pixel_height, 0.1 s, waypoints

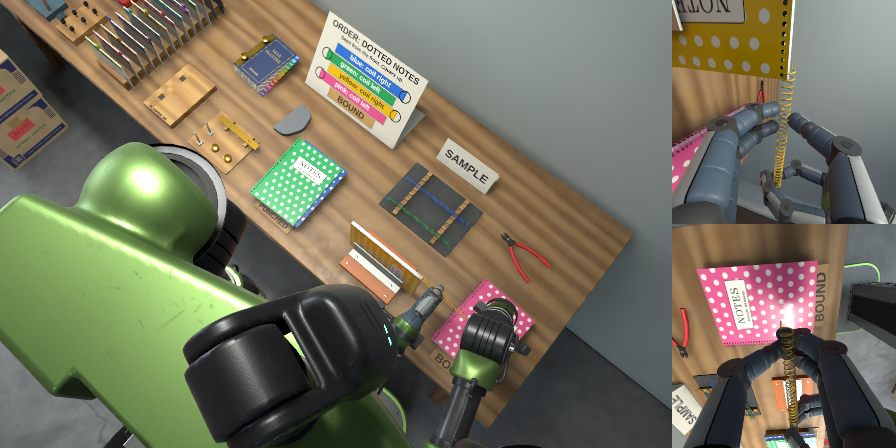R 298 1192 198, 0 100 0, -68 0 -74, 0, tips 0 0 141, 12 0 145, -12 1 145. L 204 1173 273, 65 27 71, 20 -96 18, 8, tips 0 12 145, 12 -12 146, -12 -13 146. Base. Camera 1336, -1 94 35, 100 1 0

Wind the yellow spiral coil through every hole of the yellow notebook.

R479329143500500500500t500515490i500486492m500485492 L435292165479500520492t500492497i500506498m500505498 B500500500
